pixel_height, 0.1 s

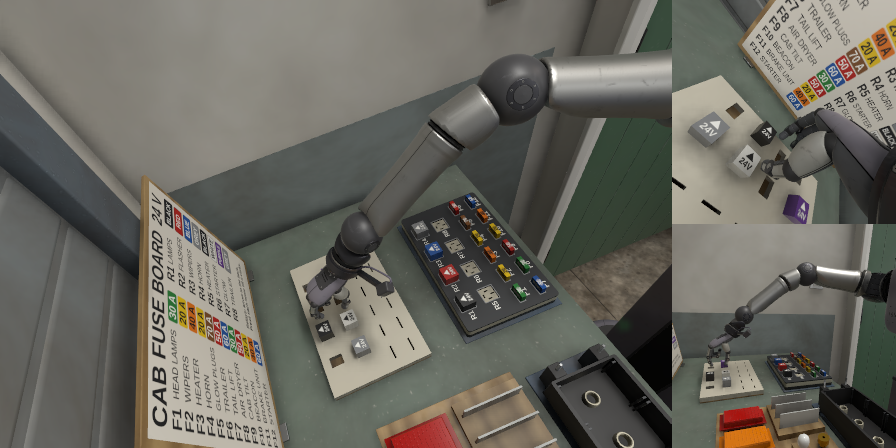R -137 660 325, 0 100 0, -94 0 -35, 23, tips 13 14 105, 12 64 105, 6 37 62, -9 34 56. Base. Camera 737, -15 77 63, 98 19 0

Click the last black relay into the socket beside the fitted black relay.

R320322072500500501500t500500500m500500499r500500500 B500500500
